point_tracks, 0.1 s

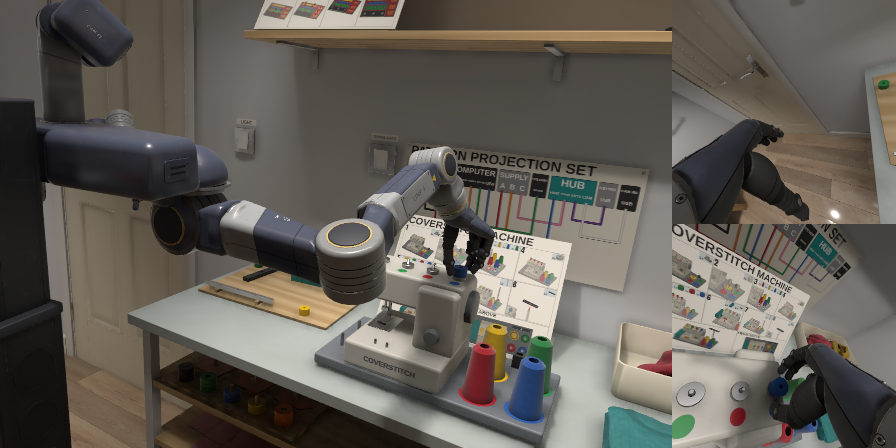R 251 86 1021, -6 96 26, 87 -7 48, 40, tips 12 20 124, 24 75 125, 7 74 126, -10 41 61, -21 40 56. L -536 -63 1393, -6 96 26, 14 26 -95, 96, tips 15 12 123, 21 -106 124, 4 -106 125, -13 -107 122, -28 -104 102. Base. Camera 579, 6 -97 -25
0: (467.6, 208.0, 0.990)
1: (448.5, 267.8, 1.007)
2: (471.1, 264.3, 1.036)
3: (0.012, 0.020, 0.124)
4: (0.024, 0.075, 0.125)
5: (0.007, 0.074, 0.126)
6: (-0.010, 0.041, 0.061)
7: (-0.021, 0.040, 0.056)
10: (138.1, 156.5, 1.363)
11: (134.7, 205.0, 1.338)
12: (144.2, 195.7, 1.449)
13: (0.015, 0.012, 0.123)
14: (0.021, -0.106, 0.124)
15: (0.004, -0.106, 0.125)
16: (-0.013, -0.107, 0.122)
17: (-0.028, -0.104, 0.102)
base: (0.000, 0.000, 0.000)

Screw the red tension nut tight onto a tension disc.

0: (467.4, 207.6, 0.991)
1: (448.3, 267.3, 1.007)
2: (471.0, 263.9, 1.037)
3: (0.014, 0.019, 0.124)
4: (0.023, 0.075, 0.125)
5: (0.007, 0.075, 0.126)
6: (-0.010, 0.041, 0.063)
7: (-0.021, 0.040, 0.057)
10: (138.0, 156.6, 1.363)
11: (134.6, 205.1, 1.338)
12: (144.2, 195.8, 1.449)
